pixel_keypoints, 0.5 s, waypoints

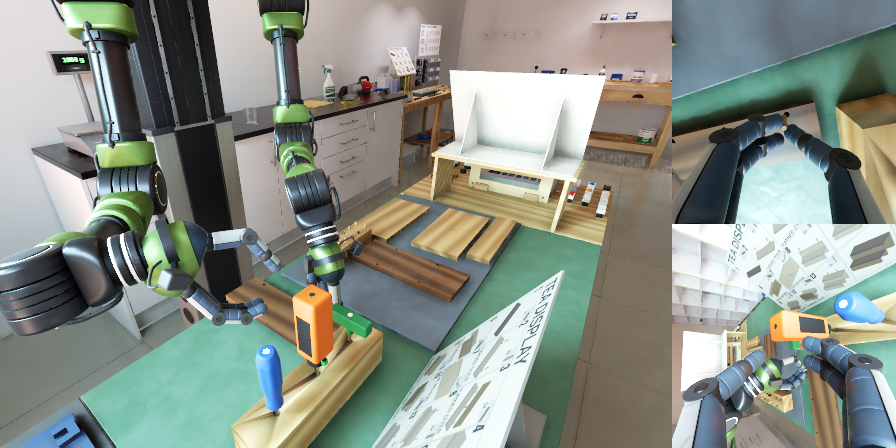R -97 81 469, 82 36 44, -38 92 -4, 41, tips 0 -30 145, 12 28 147, -12 28 147. L -22 164 715, -3 85 52, 50 47 -73, 0, tips 0 9 145, 12 -9 146, -12 -6 145. Base. Camera 534, -1 -89 -46

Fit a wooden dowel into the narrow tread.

R335547500436556499417624499t500500500i500500500m500500500 L485559508490633506485623507t500499499i500503499m500499500 B500501500
